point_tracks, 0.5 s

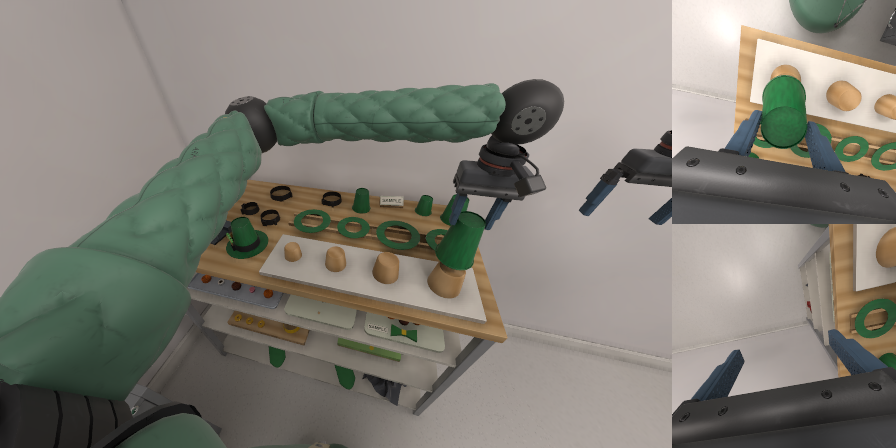R 580 -22 453, 1 77 64, -97 -15 19, 110. L 285 -7 473, 1 77 64, -97 -15 20, 57. Base. Head 14 39. Camera 518, -1 -77 -64
0: (679.8, 154.7, 0.376)
1: (662.1, 216.7, 0.440)
2: (583.8, 207.4, 0.465)
10: (495.4, 166.8, 0.396)
11: (450.5, 216.8, 0.481)
12: (490.0, 222.2, 0.465)
base: (0.000, 0.000, 0.000)
head: (0.249, 0.687)

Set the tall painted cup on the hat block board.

0: (679.9, 154.7, 0.376)
1: (662.2, 216.7, 0.440)
2: (583.9, 207.5, 0.465)
10: (482.5, 200.9, 0.423)
11: (442.4, 242.9, 0.507)
12: (479.1, 248.8, 0.492)
head: (0.251, 0.688)
